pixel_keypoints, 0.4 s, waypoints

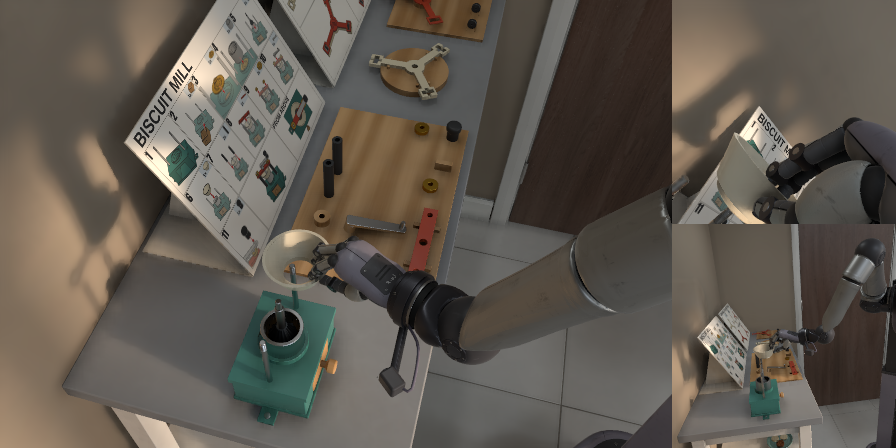R -17 61 806, -53 11 84, -57 -78 -26, 1, tips 13 31 104, 20 44 106, 5 45 105, -8 35 47. Base. Camera 893, -1 -61 -79

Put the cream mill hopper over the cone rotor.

R518634531470650526462637528t502514495i498493497m500494497r500499500
